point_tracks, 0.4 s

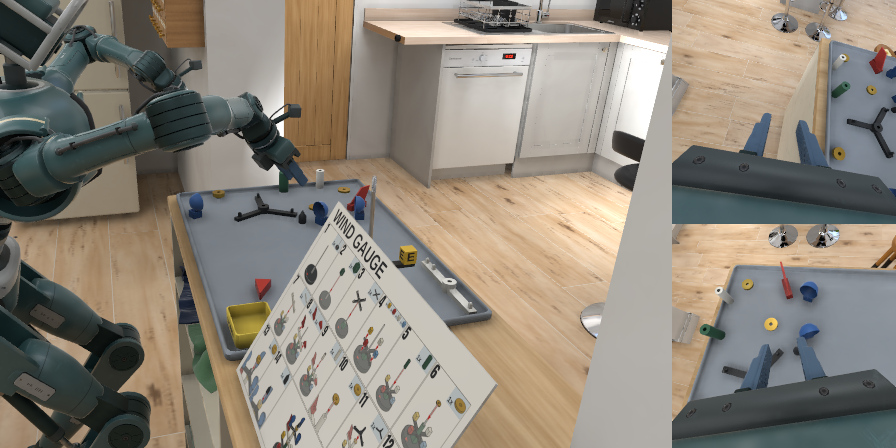R -89 -104 1447, 45 56 69, 64 34 -69, 36. L -317 -247 1679, 61 61 51, 32 40 -86, 36. Base. Camera 1450, 4 -91 -41
0: (266.0, 139.8, 1.364)
1: (286.9, 171.9, 1.467)
2: (302.2, 179.3, 1.428)
10: (175.6, 92.2, 1.617)
11: (211.9, 128.7, 1.655)
12: (208.5, 122.6, 1.703)
base: (0.000, 0.000, 0.000)

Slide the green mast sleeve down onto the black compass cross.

0: (261.3, 130.5, 1.450)
1: (279.7, 159.2, 1.557)
2: (295.7, 165.5, 1.521)
10: (175.6, 92.3, 1.618)
11: (211.8, 128.9, 1.655)
12: (208.5, 122.8, 1.703)
